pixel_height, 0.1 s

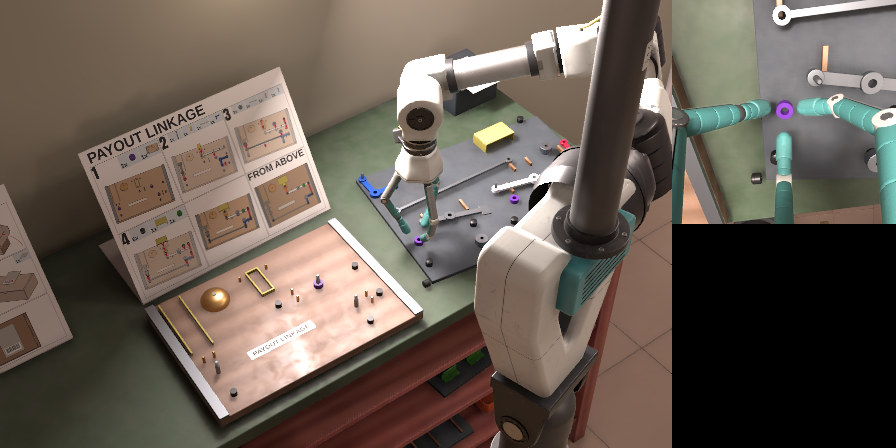R 97 1350 1370, 0 100 0, 100 0 -10, 28, tips 0 -20 200, 18 10 200, -18 10 200. Base. Camera 1395, -3 70 72, 100 4 0

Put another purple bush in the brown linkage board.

R417233032500500500501t500499501i500500500m500500500 B500500500
